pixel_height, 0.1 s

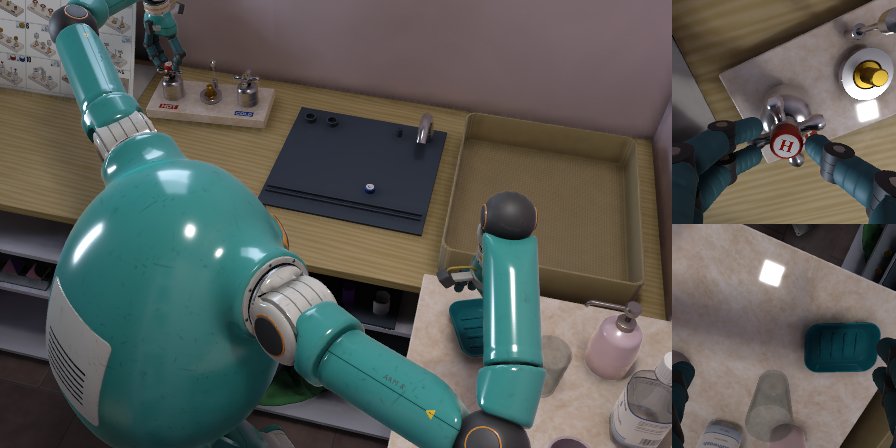R 238 933 672, -1 100 0, -18 0 98, 126, tips 0 -75 146, 12 74 147, -12 74 147. L -409 1056 1544, 1 100 0, 82 -1 -57, 30, tips 0 24 146, 12 -23 147, -12 -23 147. Base. Camera 1187, 1 73 68, 100 -1 0

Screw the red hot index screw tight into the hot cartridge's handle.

R479319254t500500500i500500500m500500500 L167061132499441500500t500501500i500500500m500500500 B500500500
